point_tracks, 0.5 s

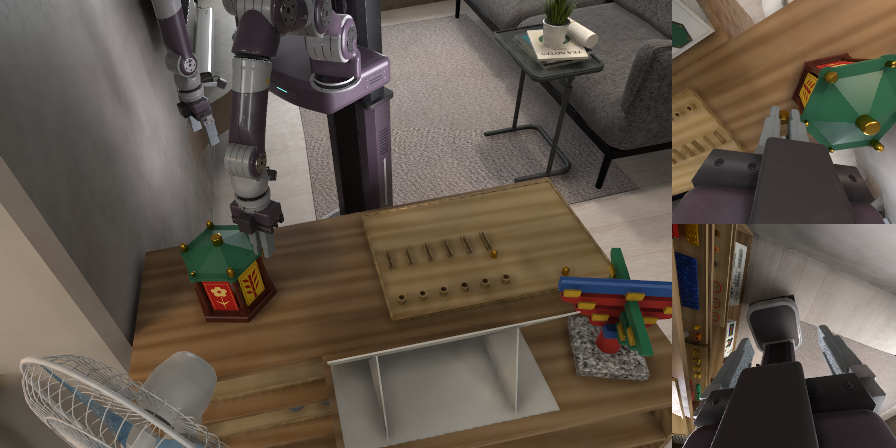R -381 -264 1507, 10 71 70, -63 -50 59, 94. L -153 52 1109, 7 76 64, -89 -25 39, 15. Base. Camera 996, -10 -71 -70
0: (191.9, 96.0, 1.423)
1: (213.5, 140.3, 1.474)
2: (194.6, 124.7, 1.541)
10: (253.8, 202.9, 1.032)
11: (256.5, 245.1, 1.115)
12: (270.2, 249.4, 1.102)
base: (0.000, 0.000, 0.000)

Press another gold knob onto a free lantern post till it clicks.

0: (192.0, 96.1, 1.423)
1: (213.5, 140.3, 1.474)
2: (194.6, 124.8, 1.541)
10: (189.7, 206.1, 1.016)
11: (200.0, 249.8, 1.096)
12: (207.8, 252.1, 1.089)
